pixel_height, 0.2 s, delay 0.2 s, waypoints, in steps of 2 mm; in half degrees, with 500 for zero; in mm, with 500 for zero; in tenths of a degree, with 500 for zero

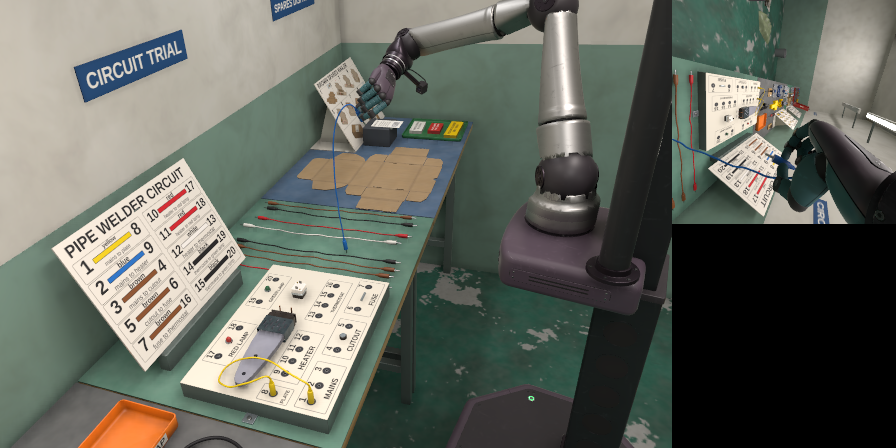R 21 426 1248, -81 58 -12, 15 0 -99, 0, tips 18 35 106, 19 55 108, 6 45 64, -10 43 57, -22 41 52. Base. Camera 1591, -3 50 87, 100 7 0

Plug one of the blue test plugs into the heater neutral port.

R355106594500500500500t501503499i500497499m500500502r500500501l500499502 B500501500
